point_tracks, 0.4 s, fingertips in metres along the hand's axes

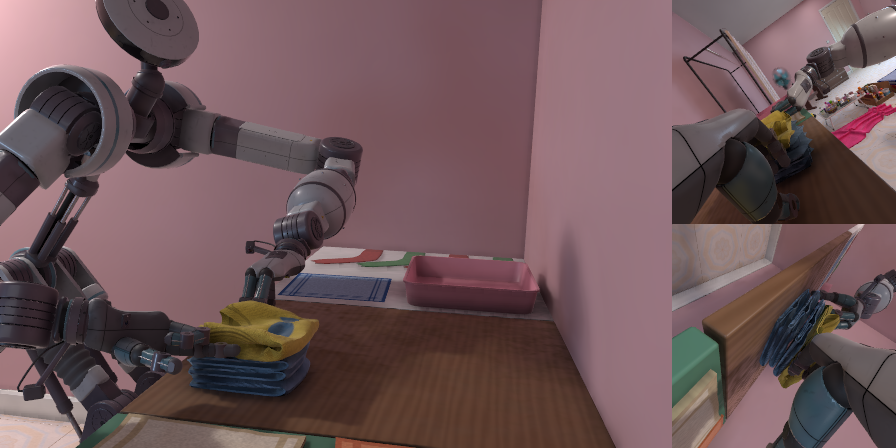R -186 185 930, 90 16 -40, 40 2 92, 84, tips 21 -14 152, 22 126 154, 8 55 93. L -142 191 1197, -12 95 -30, 16 31 94, 40, tips 21 -28 153, 30 -88 154, 6 -88 155. Base. Camera 401, 3 -99 -14
0: (134.8, 335.4, 0.978)
1: (179.2, 361.6, 0.883)
2: (222.5, 349.5, 0.977)
3 thumb: (0.021, -0.014, 0.152)
4 index: (0.022, 0.126, 0.154)
5 middle: (0.008, 0.055, 0.093)
10: (265.8, 264.7, 1.232)
11: (260.5, 331.8, 1.225)
12: (251.4, 326.3, 1.168)
13 thumb: (0.021, -0.028, 0.153)
14 index: (0.030, -0.088, 0.154)
15 middle: (0.006, -0.088, 0.155)
base: (0.000, 0.000, 0.000)

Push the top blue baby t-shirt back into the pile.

0: (134.1, 335.9, 0.976)
1: (178.6, 362.2, 0.881)
2: (221.9, 350.1, 0.975)
4 index: (0.022, 0.130, 0.152)
5 middle: (0.008, 0.054, 0.094)
10: (265.8, 264.7, 1.232)
11: (260.5, 331.9, 1.225)
12: (251.4, 326.4, 1.168)
13 thumb: (0.022, -0.028, 0.153)
15 middle: (0.006, -0.088, 0.154)
